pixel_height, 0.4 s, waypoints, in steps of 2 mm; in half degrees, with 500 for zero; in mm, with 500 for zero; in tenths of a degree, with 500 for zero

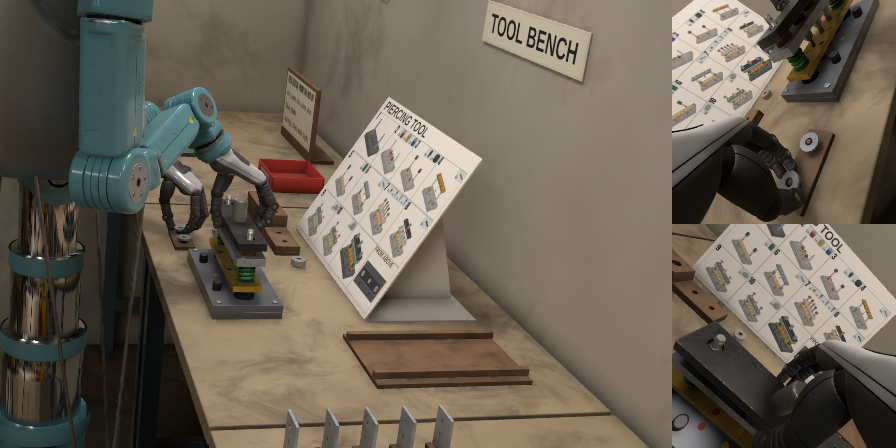R -101 572 1730, 0 100 0, 96 0 30, 59, tips 15 9 125, 24 83 125, 6 83 125. L -231 675 1968, 1 100 0, -97 1 23, 20, tips 15 -29 124, 24 -63 125, 7 -65 125. Base. Camera 1520, 4 31 95, 99 -12 0

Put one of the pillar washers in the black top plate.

R239213480500500500499t500500500i500500500m500500500 L179222425500500500485t500493498i499503499m500503499
